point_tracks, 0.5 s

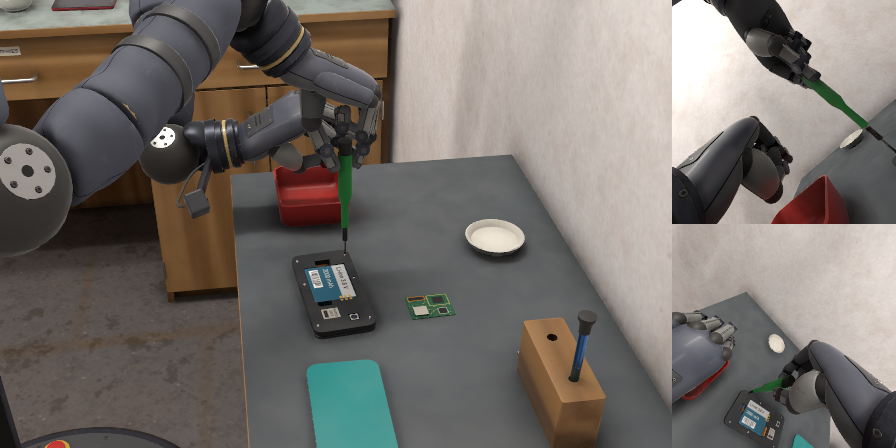R 10 -71 952, 7 88 47, 97 -17 19, 2, tips 15 35 124, 16 59 125, 6 45 63, -10 43 56, -22 42 50. L 19 -88 1079, 85 30 43, -50 68 53, 0, tips 21 -44 80, 18 -48 125, 6 -43 74, -10 -40 67, -22 -39 60. Base. Camera 1489, -1 -83 -56
0: (336.5, 49.7, 0.897)
1: (333.8, 159.3, 0.950)
2: (353.8, 155.9, 0.955)
3: (0.015, 0.035, 0.124)
4: (0.016, 0.059, 0.125)
5: (0.006, 0.045, 0.063)
6: (-0.010, 0.043, 0.056)
7: (-0.022, 0.042, 0.050)
10: (263.5, 117.6, 1.028)
11: (346.3, 157.6, 1.084)
12: (354.6, 145.8, 1.074)
13: (0.021, -0.044, 0.080)
14: (0.018, -0.048, 0.125)
15: (0.006, -0.043, 0.074)
16: (-0.010, -0.040, 0.067)
17: (-0.022, -0.039, 0.060)
base: (0.000, 0.000, 0.000)

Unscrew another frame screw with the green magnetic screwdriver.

0: (333.1, 54.1, 0.893)
1: (336.7, 163.4, 0.947)
2: (351.3, 157.3, 0.957)
3: (0.018, 0.053, 0.117)
4: (0.019, 0.041, 0.118)
6: (-0.011, 0.042, 0.056)
10: (263.9, 117.8, 1.028)
11: (346.6, 157.9, 1.084)
12: (354.9, 146.1, 1.073)
14: (0.017, -0.048, 0.124)
15: (0.006, -0.043, 0.075)
